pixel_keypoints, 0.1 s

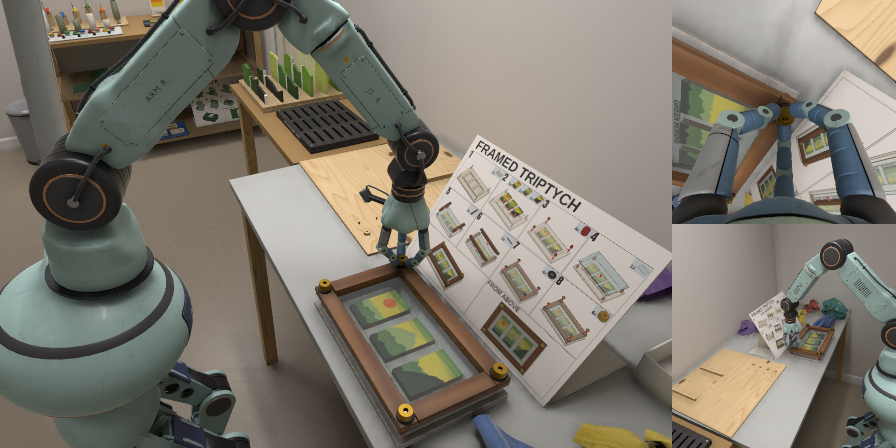R 131 67 932, 1 81 59, 92 -24 31, 14, tips 0 -13 146, 14 7 146, -14 9 146. Base. Camera 1478, -1 -81 -59

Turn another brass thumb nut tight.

R570476501560551503570547498t500518490i474495485m522482484 B500500500
